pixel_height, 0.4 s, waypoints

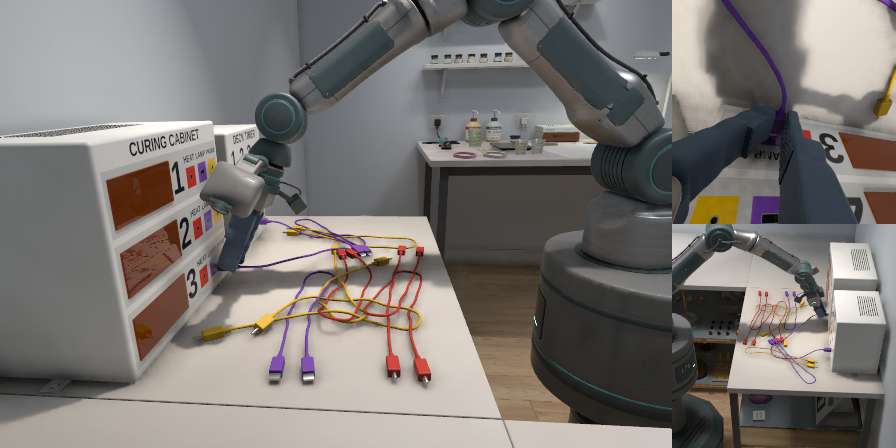R -183 263 649, -40 91 -14, -5 -18 -98, 12. Base. Camera 314, -1 30 96, 100 3 0

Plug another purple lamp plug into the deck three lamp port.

R225261051500500500489 B500500500
